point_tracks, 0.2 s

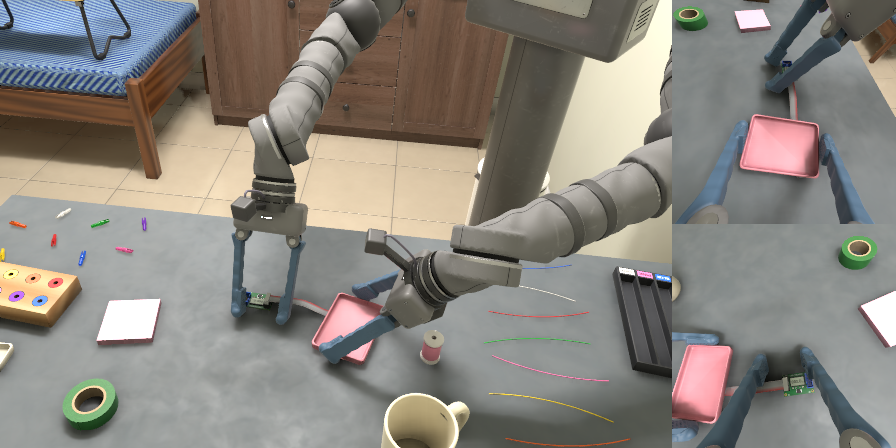R -111 126 803, -12 98 13, -98 -14 12, 51. L 18 141 792, -62 42 66, 38 -57 72, 109. Camera 629, 3 -77 -63
0: (268.7, 228.2, 0.788)
1: (283.5, 311.3, 0.799)
2: (237.3, 304.0, 0.807)
10: (405.7, 292.0, 0.713)
11: (362.8, 290.4, 0.838)
12: (330.4, 352.3, 0.745)

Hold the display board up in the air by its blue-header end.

0: (268.9, 227.8, 0.788)
1: (283.7, 310.8, 0.800)
2: (237.5, 303.5, 0.808)
10: (406.3, 287.8, 0.707)
11: (362.0, 288.8, 0.830)
12: (332.0, 346.1, 0.744)
